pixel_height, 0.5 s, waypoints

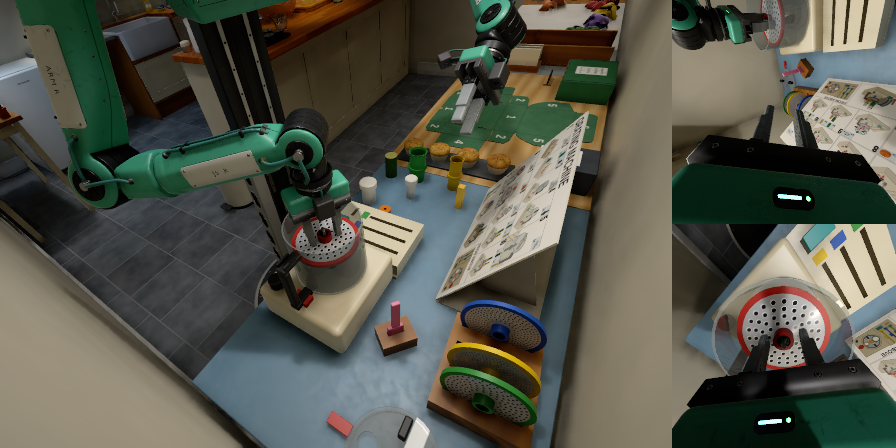R -80 439 431, -1 100 0, 90 0 43, 44. L 201 306 559, -47 52 -71, 56 80 22, 30. Base. Camera 628, -9 69 72, 99 13 0

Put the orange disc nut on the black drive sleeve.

R321223217 L446136292510508493500 B500500500
